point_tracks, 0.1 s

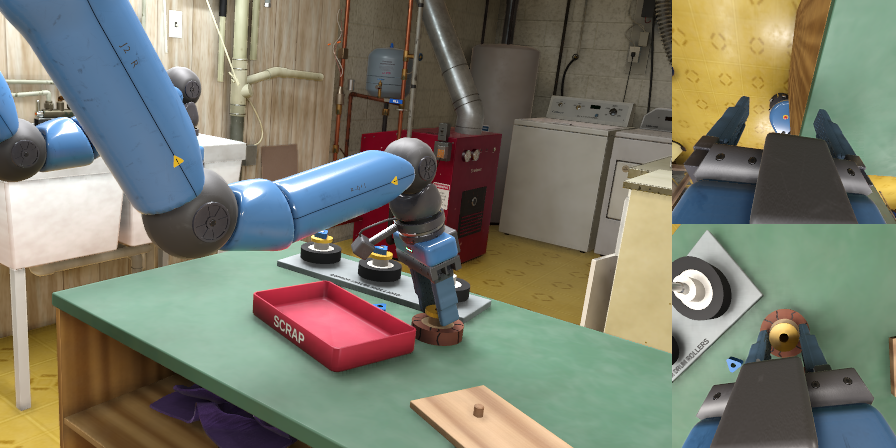R 149 123 958, 24 90 37, 41 25 -88, 42. L -300 -31 1246, -8 97 24, 72 22 -66, 94. Base. Camera 385, 8 -97 -25
0: (421.7, 233.8, 0.914)
1: (426.0, 299.5, 0.986)
2: (449.2, 315.2, 0.931)
10: (178.2, 143.5, 1.216)
11: (194.5, 212.8, 1.208)
12: (160.8, 200.4, 1.283)
base: (0.000, 0.000, 0.000)

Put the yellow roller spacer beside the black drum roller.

0: (421.8, 233.8, 0.914)
1: (429.0, 301.4, 0.979)
2: (446.1, 313.0, 0.938)
10: (178.3, 143.5, 1.216)
11: (194.5, 212.9, 1.208)
12: (160.8, 200.4, 1.283)
